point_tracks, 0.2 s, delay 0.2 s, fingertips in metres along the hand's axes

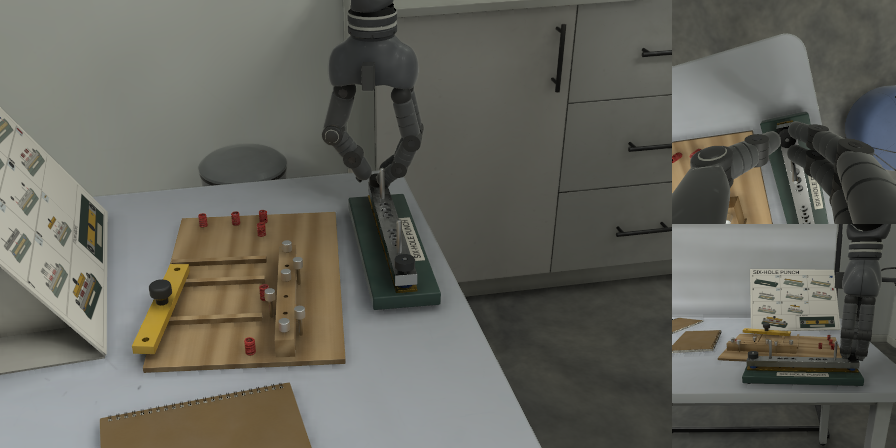R 51 -76 1137, 4 88 48, 98 5 -17, 8, tips 0 -16 177, 15 15 179, -15 15 178. Camera 553, -3 -88 -48
0: (372.3, 77.7, 1.079)
1: (363.1, 164.7, 1.139)
2: (384.2, 165.6, 1.134)
3 thumb: (0.000, -0.016, 0.177)
4 index: (0.015, 0.015, 0.179)
5 middle: (-0.015, 0.015, 0.178)

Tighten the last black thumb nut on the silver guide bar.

0: (372.4, 72.3, 1.074)
1: (364.0, 161.8, 1.129)
2: (383.1, 159.3, 1.134)
3 thumb: (0.000, -0.016, 0.176)
4 index: (0.015, 0.014, 0.179)
5 middle: (-0.015, 0.012, 0.178)
